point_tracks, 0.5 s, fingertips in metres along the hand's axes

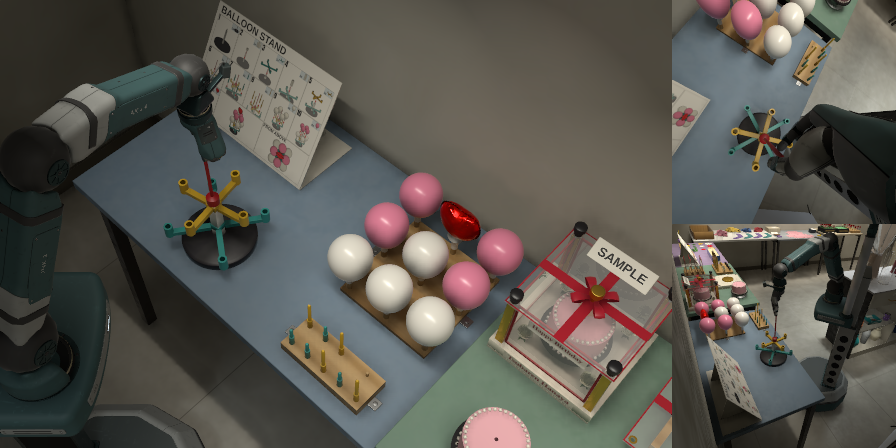R -270 -159 1654, -33 5 94, 42 90 10, 6, tips 17 32 124, 16 61 124, 7 45 63. Base. Camera 1597, 1 -58 -82
0: (213.7, 136.3, 1.541)
1: (200.0, 139.4, 1.653)
2: (205.5, 150.7, 1.655)
3 thumb: (0.017, 0.032, 0.124)
4 index: (0.016, 0.061, 0.124)
5 middle: (0.007, 0.045, 0.063)
base: (0.000, 0.000, 0.000)

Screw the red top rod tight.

0: (234.4, 109.2, 1.582)
1: (197.2, 141.2, 1.649)
2: (209.3, 146.0, 1.664)
3 thumb: (0.016, 0.031, 0.124)
4 index: (0.016, 0.062, 0.124)
5 middle: (0.007, 0.046, 0.068)
